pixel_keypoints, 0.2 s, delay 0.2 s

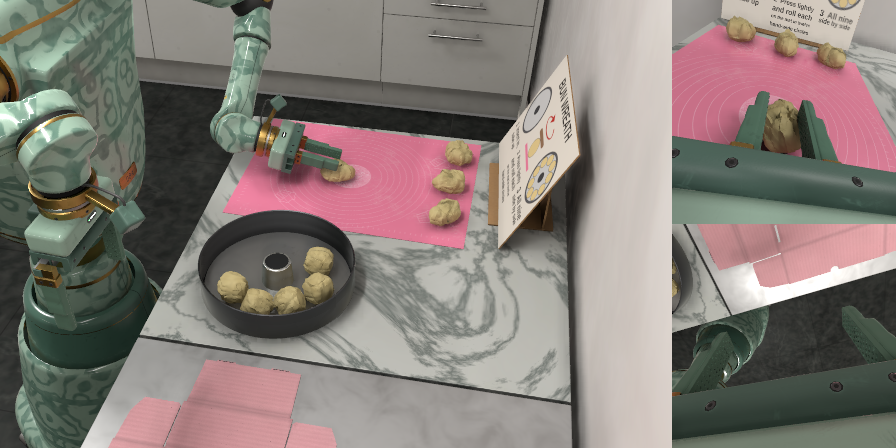R -287 70 941, 1 77 64, -26 62 -74, 110. L -4 -129 1589, 96 27 1, -16 63 -76, 30. Base. Camera 964, 0 -77 -64

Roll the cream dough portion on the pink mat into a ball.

R234468500 L477380505533414506536394503 B500500500
